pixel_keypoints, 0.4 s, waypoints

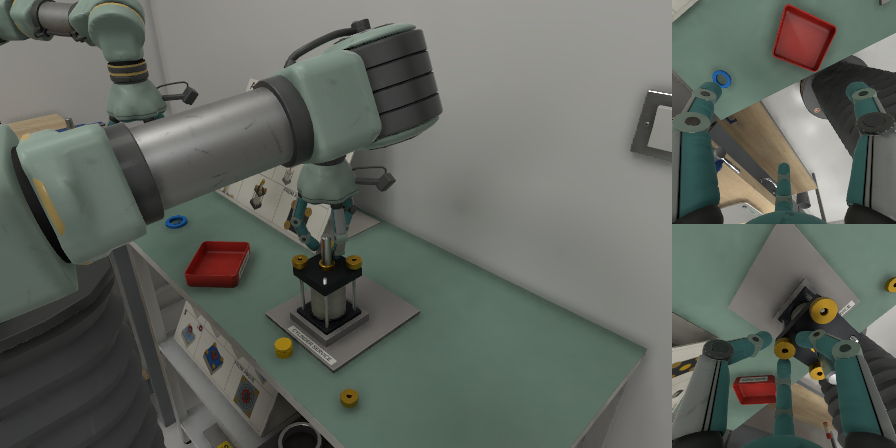R -11 32 807, 2 87 50, -63 40 -67, 33, tips 0 -25 147, 21 12 146, -21 12 147. L -335 -108 885, 2 86 50, 70 34 -63, 142, tips 0 82 147, 71 -41 147, -71 -41 147. Base. Camera 566, -3 -86 -50

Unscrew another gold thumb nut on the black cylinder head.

R489428497501519494484535503t500506500i496498500m505497500 L299310499337428500295392500 B500501500
